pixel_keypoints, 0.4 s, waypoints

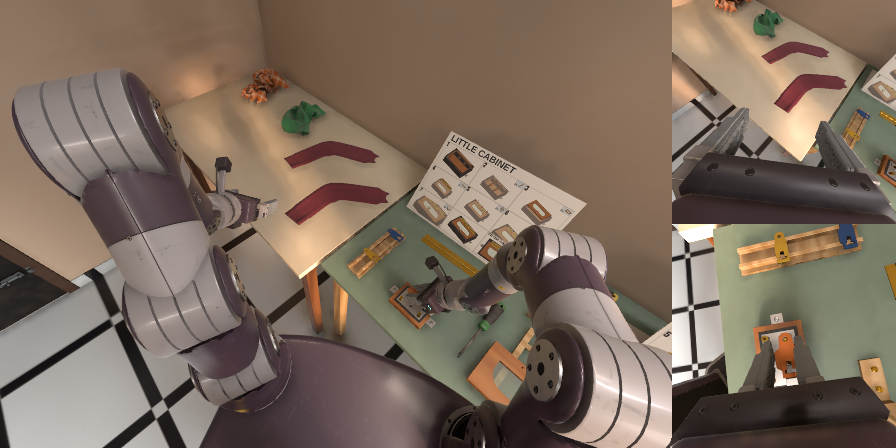R 229 199 844, -34 20 92, 74 -54 39, 29. L -201 -58 723, 17 -20 96, 96 25 -12, 94. Base. Camera 860, 0 -59 -81

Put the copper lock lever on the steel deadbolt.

R607604503574609505583596501 L392474500439472500396455500 B500500500
